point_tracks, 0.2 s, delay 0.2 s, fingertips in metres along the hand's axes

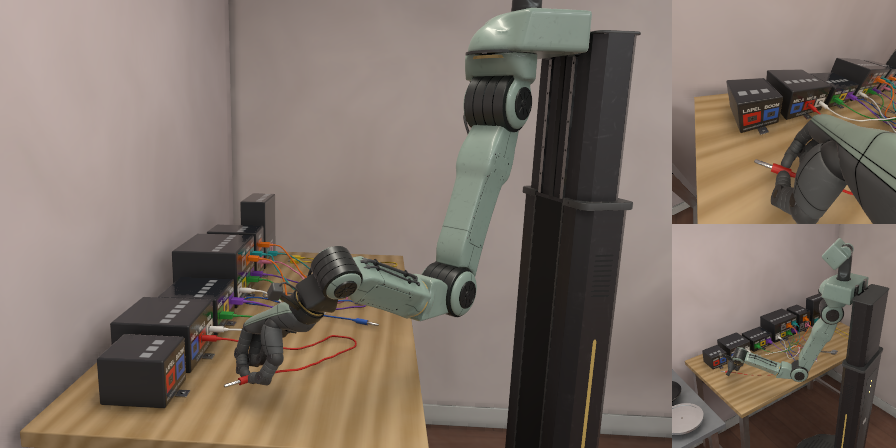R -154 280 1013, -30 95 -9, -59 -10 80, 0, tips 23 42 129, 25 66 131, 8 54 76, -13 52 67. Base. Camera 525, 1 -98 -20
0: (268.6, 315.9, 1.024)
1: (250.4, 383.4, 1.005)
2: (245.1, 379.7, 1.021)
3 thumb: (0.023, 0.042, 0.129)
4 index: (0.025, 0.066, 0.131)
5 middle: (0.008, 0.054, 0.076)
6 ring: (-0.013, 0.052, 0.067)
base: (0.000, 0.000, 0.000)

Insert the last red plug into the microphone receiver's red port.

0: (260.3, 317.7, 1.015)
1: (236.8, 383.2, 1.005)
2: (235.7, 379.2, 1.024)
3 thumb: (0.025, 0.056, 0.122)
4 index: (0.027, 0.054, 0.124)
